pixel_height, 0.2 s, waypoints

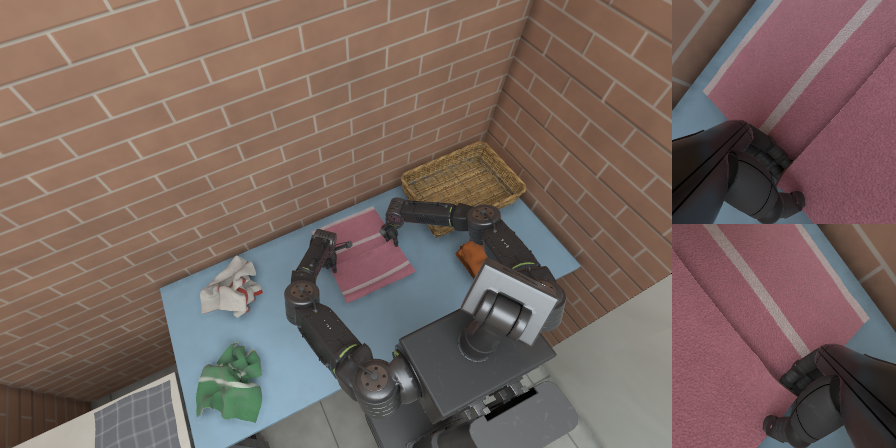R 124 1306 710, 30 85 -43, -49 52 70, 20, tips 12 22 104, 18 55 105, 4 55 105, -10 57 102, -23 58 92. L -103 1306 612, 15 85 -50, 24 -53 -82, 20, tips 13 -22 104, 18 -55 105, 4 -55 105, -10 -57 102, -23 -58 92. Base. Camera 1328, -6 85 52, 100 7 0

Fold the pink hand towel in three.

R390238023506500505519t500494500i500513500m500513501r500506500l500506500 L332263023507499503518t500506500i500487500m499487500r500494500l500493500 B500500500
